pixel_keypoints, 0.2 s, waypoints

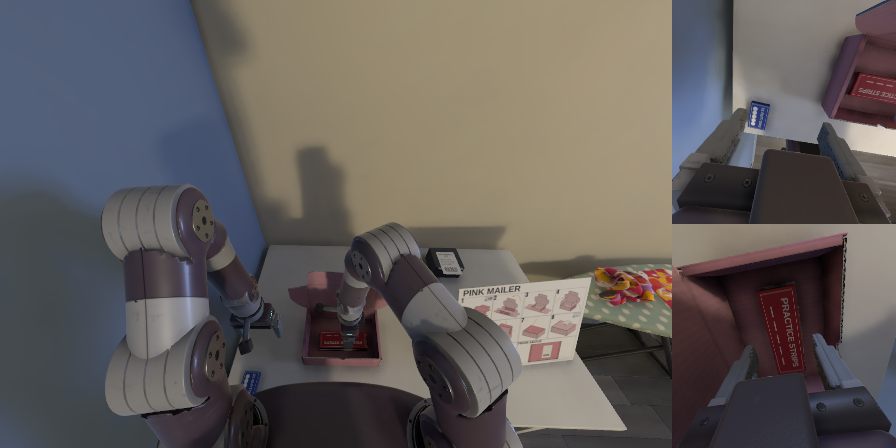R 38 352 760, 0 72 70, 0 70 -72, 71. L -213 306 665, 0 72 69, 100 1 -1, 94. Base. Camera 1651, 0 -73 -69

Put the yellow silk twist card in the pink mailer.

R529627467525633471527676468 L415629499445659501405658501 B501500500
